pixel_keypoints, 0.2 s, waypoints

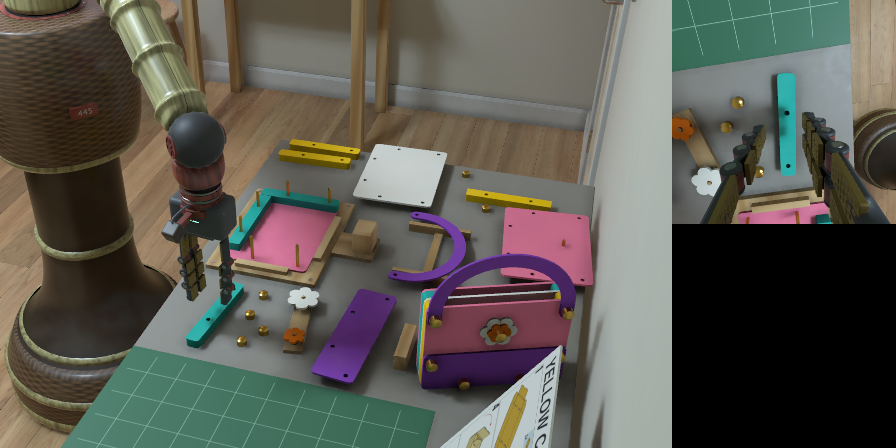R -205 104 1414, -1 81 58, -92 -23 31, 42. Base. Camera 973, 0 -82 -57

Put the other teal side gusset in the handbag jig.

R369505500391601500358586500 B500500500
